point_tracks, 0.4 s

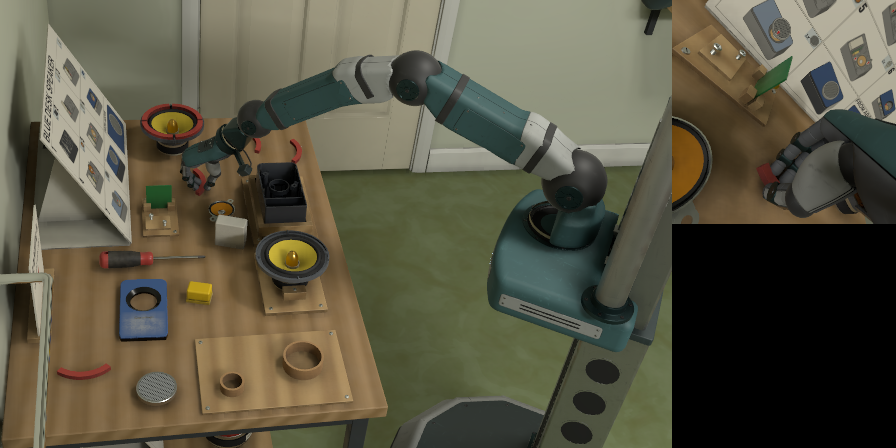R -289 -85 2042, -8 62 78, -99 -14 1, 7, tips 16 35 124, 21 59 125, 4 57 125. Base. Camera 1278, 10 -76 -64
0: (198.7, 145.5, 1.948)
1: (206.9, 184.3, 2.042)
2: (194.3, 182.5, 2.043)
3: (0.016, 0.035, 0.124)
4: (0.021, 0.059, 0.125)
5: (0.004, 0.057, 0.125)
base: (0.000, 0.000, 0.000)

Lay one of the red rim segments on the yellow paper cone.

0: (197.4, 146.4, 1.947)
1: (203.9, 184.9, 2.041)
2: (194.7, 183.6, 2.042)
3: (0.016, 0.043, 0.122)
4: (0.021, 0.055, 0.124)
5: (0.004, 0.055, 0.124)
base: (0.000, 0.000, 0.001)
